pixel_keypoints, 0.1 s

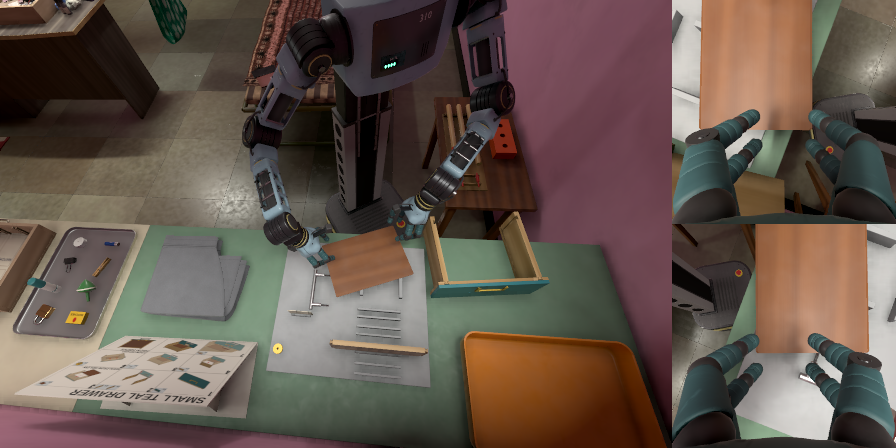R -38 82 934, 45 32 84, 28 84 -47, 50, tips 19 -33 131, 19 33 131, -19 33 131, -19 -33 131. L 201 15 954, -34 54 77, -27 -84 47, 50, tips 19 33 131, 19 -33 131, -19 -33 131, -19 33 131. Base. Camera 947, -6 -47 -88

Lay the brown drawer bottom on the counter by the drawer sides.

R468527524485529519491555524t500500499i500500500m500501500r500500500 L581478524557496523566526519t500500501i500500500m500500500r500500501 B500500500
